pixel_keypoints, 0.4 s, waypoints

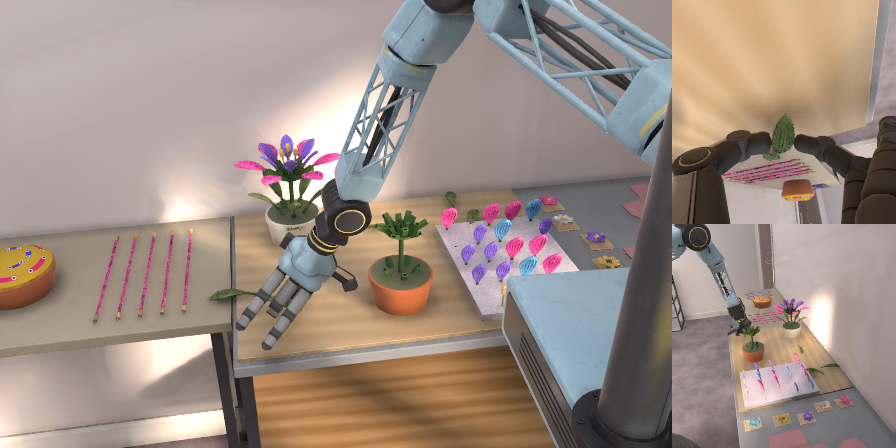R -110 160 1347, -46 69 55, -37 42 -83, 26, tips 0 -27 157, 30 121 160, 0 22 160, -30 121 160. Camera 864, -3 -86 -51

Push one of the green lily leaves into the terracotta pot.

R470540489449593488440608491t500501500i500499500m500499499r500500500
